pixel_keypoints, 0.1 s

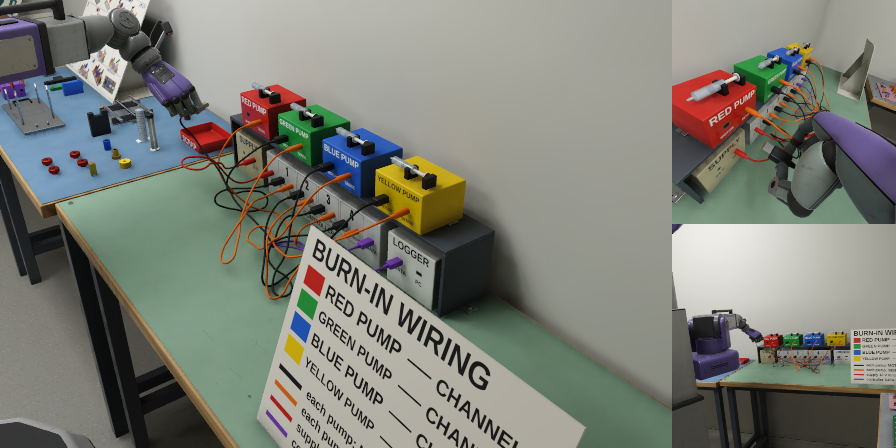R -308 -240 1467, 27 62 73, 67 43 -61, 0, tips 18 35 105, 19 60 104, 7 32 69, -7 28 63, -17 31 56. Base. Camera 1530, -1 -86 -51

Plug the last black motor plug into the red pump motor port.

R351272507371334506376338506t503519488i503485491r500500499l500500501
